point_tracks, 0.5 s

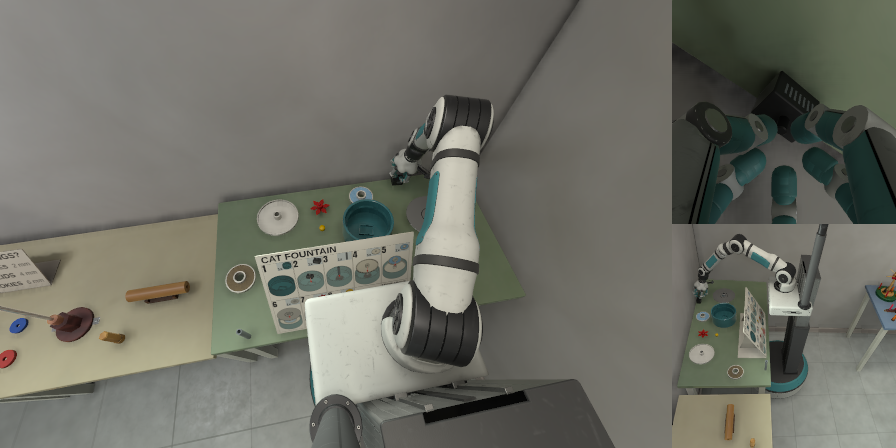R 273 -217 1140, -5 24 97, -99 -14 -1, 26, tips 0 -21 146, 20 -6 146, 13 17 147, -12 17 147, -20 -6 147. Base. Head -10 60. Camera 957, 0 -50 -87
0: (408.2, 158.5, 1.024)
1: (404.7, 172.6, 1.141)
2: (393.9, 171.0, 1.140)
3: (0.000, -0.021, 0.146)
4: (0.020, -0.006, 0.146)
5: (0.013, 0.017, 0.147)
6: (-0.012, 0.017, 0.147)
7: (-0.020, -0.006, 0.147)
base: (0.000, 0.000, 0.000)
head: (-0.175, 1.045)

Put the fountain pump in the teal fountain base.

0: (407.3, 160.0, 1.037)
1: (403.0, 173.6, 1.154)
2: (394.2, 172.3, 1.153)
3: (0.000, -0.017, 0.146)
4: (0.015, -0.005, 0.146)
5: (0.009, 0.013, 0.147)
6: (-0.009, 0.013, 0.147)
7: (-0.015, -0.005, 0.147)
